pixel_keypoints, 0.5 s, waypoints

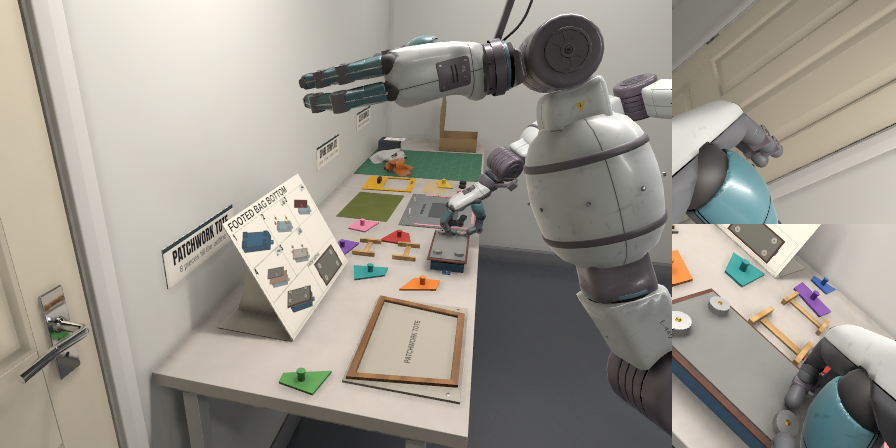R 392 34 1522, 2 93 37, -100 0 6, 14, tips 24 34 133, 26 82 135, 8 54 93. L 19 -199 643, -73 -16 67, 65 -45 61, 119, tips 21 14 152, 30 -130 154, 6 -130 154. Base. Camera 636, -1 -93 -36

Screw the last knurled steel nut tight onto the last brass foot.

R625459500628512507618516491t500500501i499500500m500500500 L590266500t500500500i500500500m500500500 B500500500
